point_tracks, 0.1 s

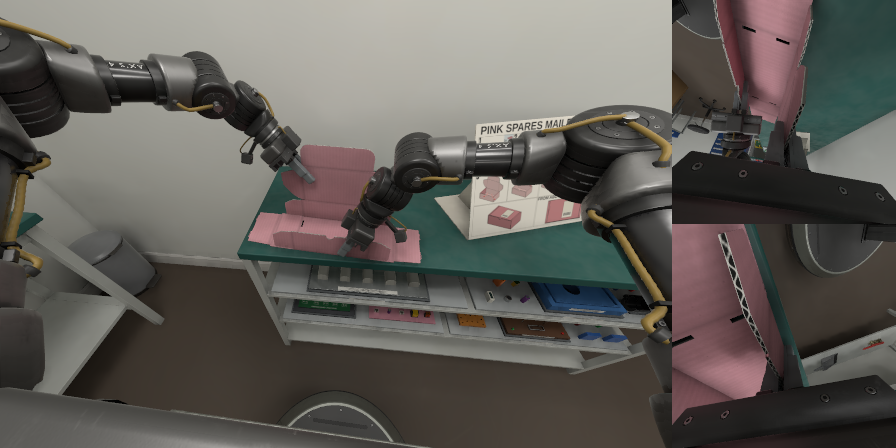R 18 68 582, -44 66 61, -16 60 -78, 3. L -66 -120 572, 63 61 47, 17 -70 69, 3. Base. Head 6 46. Camera 485, 0 -70 -71
0: (366.1, 217.7, 0.509)
1: (342.6, 246.0, 0.591)
2: (341.4, 252.1, 0.573)
10: (273.2, 138.9, 0.515)
11: (310.2, 173.6, 0.580)
12: (307.9, 178.7, 0.564)
base: (0.000, 0.000, 0.000)
head: (0.107, 0.796)

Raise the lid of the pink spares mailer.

0: (366.1, 218.1, 0.511)
1: (342.6, 246.6, 0.592)
2: (341.5, 252.0, 0.576)
10: (273.2, 139.2, 0.516)
11: (310.1, 174.1, 0.579)
12: (308.1, 178.5, 0.565)
